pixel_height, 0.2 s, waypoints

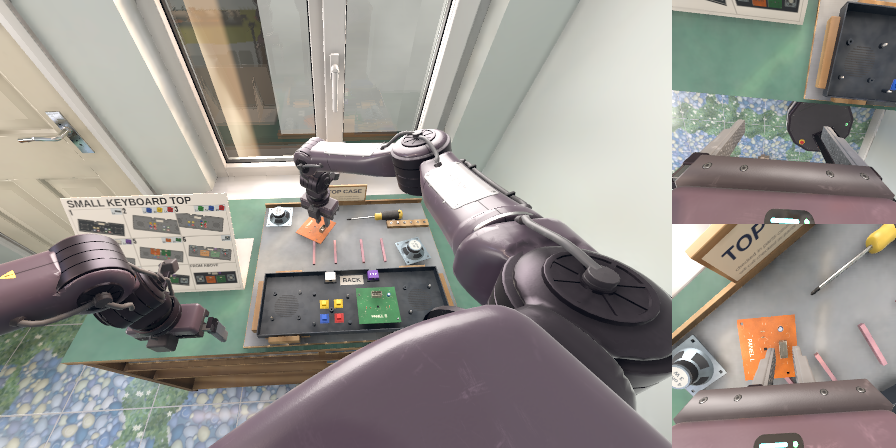R -43 666 544, 6 99 10, 88 0 -48, 24. L -294 559 146, 0 100 0, 100 0 5, 110. Base. Head -33 51. Camera 733, 0 78 63, 100 0 0

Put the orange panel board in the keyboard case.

R322223054501499499500 L192336174 B500500500
